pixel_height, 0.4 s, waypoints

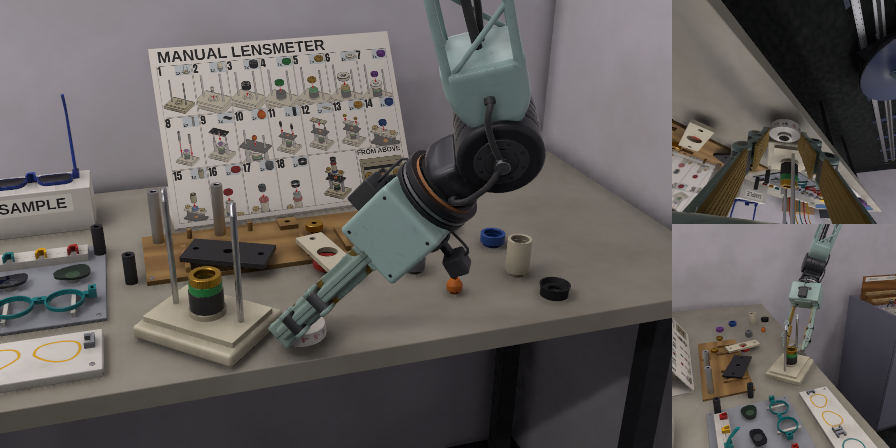R -46 505 825, -59 76 27, -44 -2 -90, 56. Base. Camera 547, 0 42 91, 100 1 0

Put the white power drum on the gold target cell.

R317291052473508460495 B500500500
